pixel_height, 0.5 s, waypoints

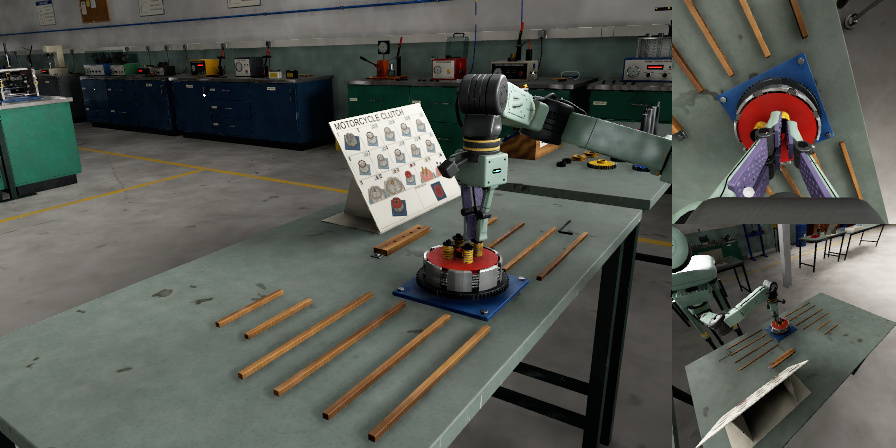R 247 353 995, 0 100 0, 45 0 -89, 6. Base. Camera 468, -1 31 95, 100 4 0

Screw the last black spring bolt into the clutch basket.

R476230116499588500501 B501500500
